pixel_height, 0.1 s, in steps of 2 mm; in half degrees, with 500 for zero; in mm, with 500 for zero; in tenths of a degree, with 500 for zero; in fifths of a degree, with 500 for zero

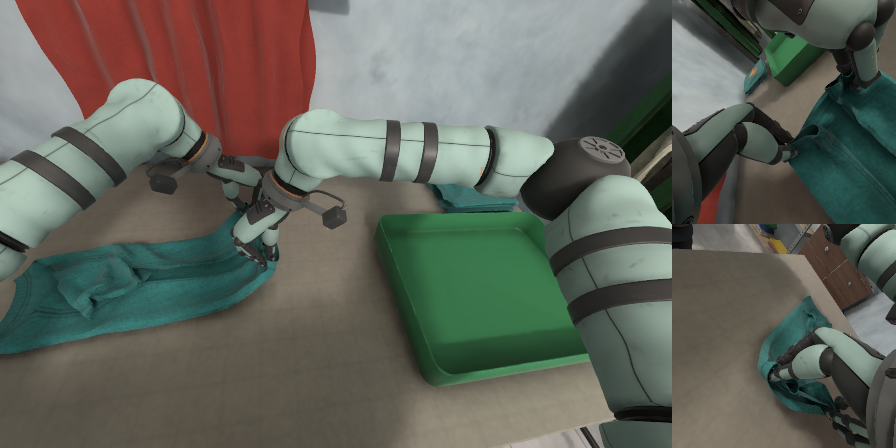R -67 353 260, 13 99 4, -94 14 -33, 0, tips 12 31 106, 18 42 106, 4 43 107. L -114 351 367, 4 100 2, -94 4 -33, 0, tips 12 -31 105, 17 -43 106, 2 -42 107. Base. Head -21 24. Camera 1160, 9 70 70, 99 -13 0

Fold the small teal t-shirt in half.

R256254411501500496500t502525491i498485494m500491496 L242204411500500498500t502481493i499512495m502508496 B500500500
